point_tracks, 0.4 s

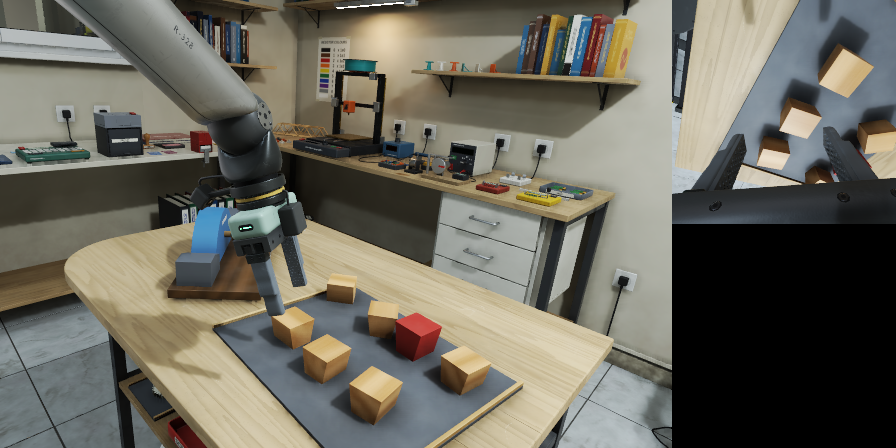R -64 89 584, 23 94 24, 26 -29 92, 75. Base. Camera 406, 6 -95 -32
0: (262.1, 203.3, 0.555)
1: (272.2, 306.7, 0.540)
2: (298.5, 275.4, 0.627)
base: (0.000, 0.000, 0.000)

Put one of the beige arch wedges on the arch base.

0: (314.1, 247.0, 0.555)
1: (321.4, 353.2, 0.528)
2: (358.6, 320.0, 0.606)
